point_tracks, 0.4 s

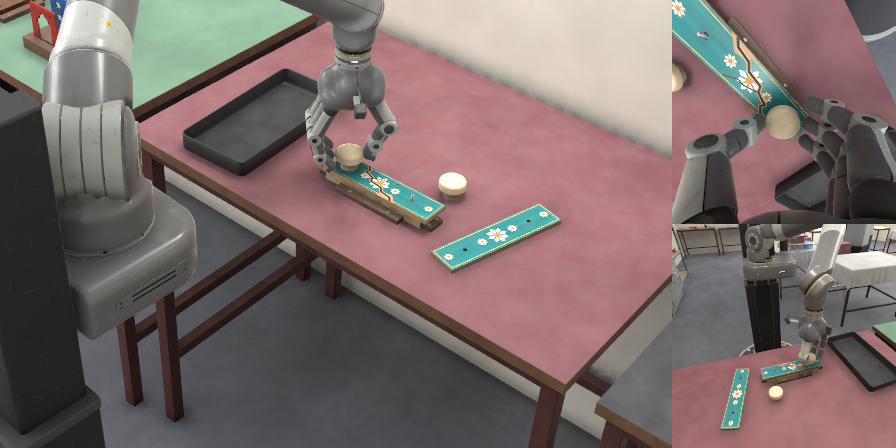R 22 -129 1939, -3 78 63, -100 3 -9, 49, tips 0 -37 176, 30 35 178, 0 35 178, -30 34 178. Base. Camera 1988, 3 -78 -63
0: (350.6, 89.3, 1.863)
1: (367.4, 147.9, 1.942)
2: (328.0, 148.8, 1.936)
3: (0.000, -0.037, 0.176)
4: (0.030, 0.035, 0.178)
5: (0.000, 0.035, 0.178)
6: (-0.030, 0.034, 0.178)
base: (0.000, 0.000, 0.000)

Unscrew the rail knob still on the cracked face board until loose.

0: (351.9, 89.4, 1.864)
1: (367.6, 147.0, 1.945)
2: (330.2, 149.7, 1.935)
3: (0.000, -0.038, 0.176)
4: (0.030, 0.029, 0.178)
5: (0.000, 0.033, 0.179)
6: (-0.030, 0.028, 0.178)
